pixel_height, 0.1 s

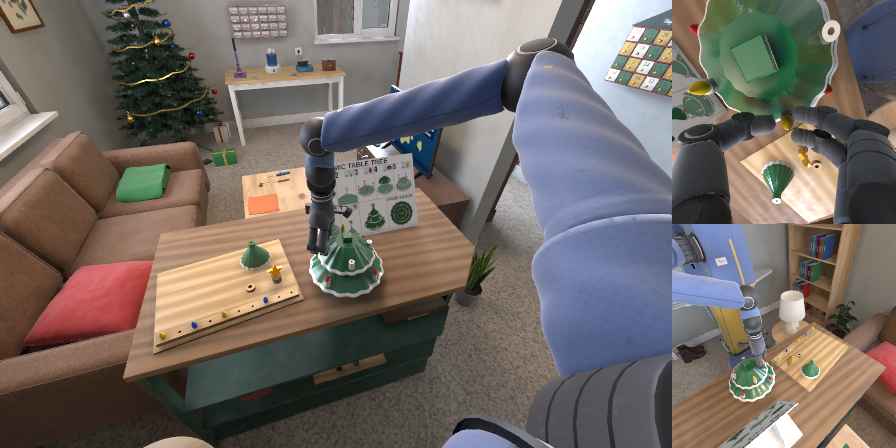R -39 629 632, 0 100 0, -26 0 -97, 19, tips 0 -21 159, 15 19 160, -15 20 160. Camera 786, 0 65 76, 100 0 0

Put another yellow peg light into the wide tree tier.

R323240175500500500499t500500500i500500500m500500500
